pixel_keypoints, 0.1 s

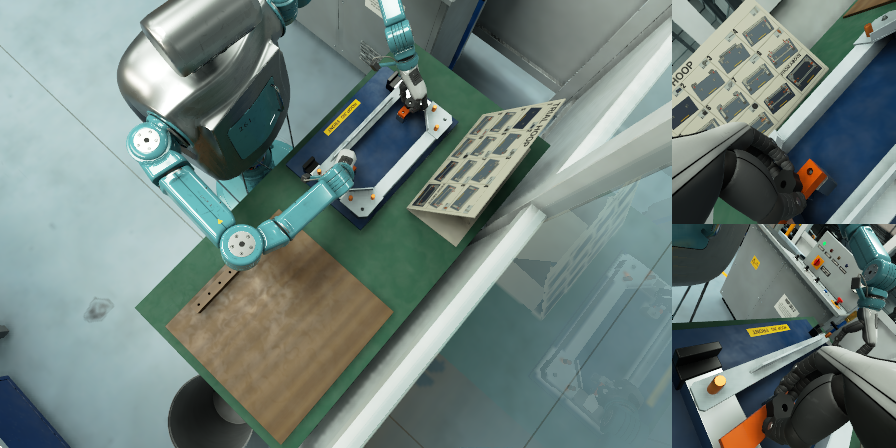R 22 -157 1192, 0 24 97, 35 -91 22, 25, tips 16 27 124, 21 67 125, 4 69 125. L 229 -380 1243, -1 22 98, -67 -73 16, 25, tips 17 -28 124, 22 -67 125, 3 -70 125. Base. Camera 1201, 0 -23 -97

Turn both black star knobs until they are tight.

R507397500504427502510415498t502524492i499486496m501491497 L579286501569312500573324501t500477492i499514496m501510497 B500500500
